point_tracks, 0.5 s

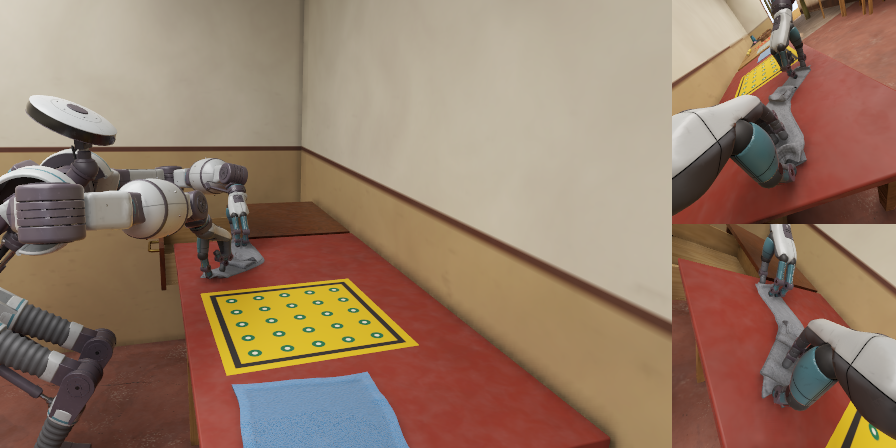R -361 136 1588, -2 96 28, 52 -23 82, 20, tips 22 30 152, 22 86 154, 9 53 89. L -350 56 1877, 1 98 17, -40 -15 90, 48, tips 22 -26 152, 30 -93 154, 6 -95 154. Base. Camera 1379, 4 -96 -26
0: (213.3, 230.3, 1.554)
1: (210.2, 270.3, 1.572)
2: (219.6, 266.4, 1.605)
3: (0.022, 0.030, 0.152)
4: (0.022, 0.086, 0.154)
5: (0.009, 0.053, 0.089)
10: (235.2, 205.4, 1.856)
11: (234.5, 237.1, 1.908)
12: (238.9, 240.5, 1.846)
13: (0.022, -0.026, 0.152)
14: (0.030, -0.093, 0.154)
15: (0.006, -0.095, 0.154)
base: (0.000, 0.000, 0.000)

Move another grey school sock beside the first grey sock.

0: (213.4, 230.8, 1.554)
1: (212.4, 270.0, 1.579)
2: (217.8, 267.6, 1.598)
3: (0.022, 0.041, 0.151)
4: (0.023, 0.077, 0.153)
5: (0.009, 0.054, 0.081)
10: (235.4, 206.1, 1.853)
11: (235.4, 238.4, 1.895)
12: (238.6, 240.8, 1.851)
13: (0.022, -0.038, 0.151)
14: (0.030, -0.084, 0.154)
15: (0.006, -0.087, 0.154)
